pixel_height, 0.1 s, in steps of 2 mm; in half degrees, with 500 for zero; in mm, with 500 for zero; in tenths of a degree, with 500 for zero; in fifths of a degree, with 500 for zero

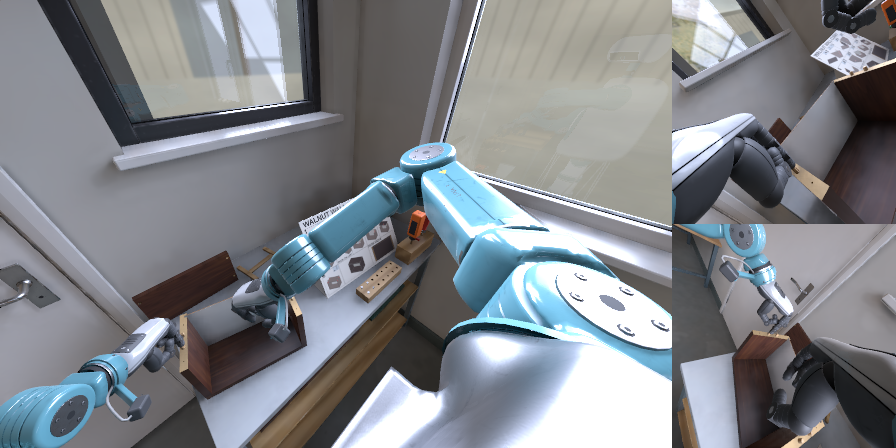R -157 444 253, 0 100 -1, -95 0 30, 8, tips 18 31 106, 18 64 108, 7 44 74. L -354 517 245, 5 95 32, 7 31 -95, 0, tips 21 -44 80, 17 -48 125, 6 -44 74. Base. Head -44 37. Camera 1492, 0 59 80, 100 0 0

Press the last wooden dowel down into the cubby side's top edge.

R260322523500500500501t500500500i500500500m500500500 L178344486500500500500t500500500i499498501m500500500 B500500500 E501500
